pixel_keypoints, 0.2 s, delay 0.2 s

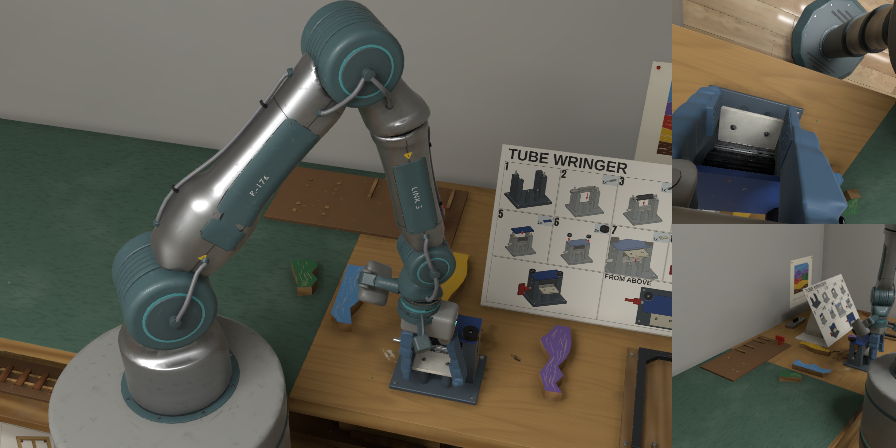R 126 240 1599, -4 78 62, -96 -21 20, 70. Base. Camera 1238, -3 -79 -62

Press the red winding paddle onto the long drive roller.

R581636500605725499544703501 B500500500
